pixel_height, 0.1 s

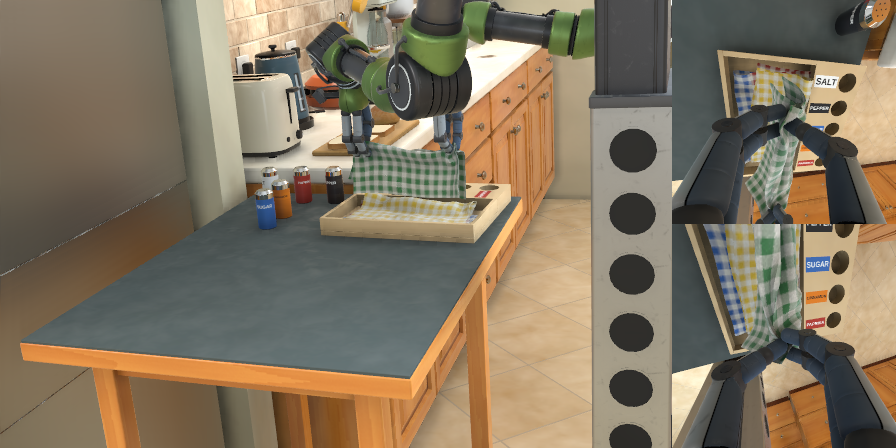R 182 364 1639, 10 97 24, 39 -26 88, 0, tips 0 -5 143, 12 6 145, -12 7 145. L 21 373 1714, 6 99 15, 40 -16 90, 0, tips 0 7 143, 12 -6 145, -12 -6 145. Base. Camera 525, -3 29 96, 100 9 0

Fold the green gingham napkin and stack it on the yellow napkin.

R444148161492500503500t500510495i500492497m500492497 L357152151490500504500t500490496i500509496m500508497
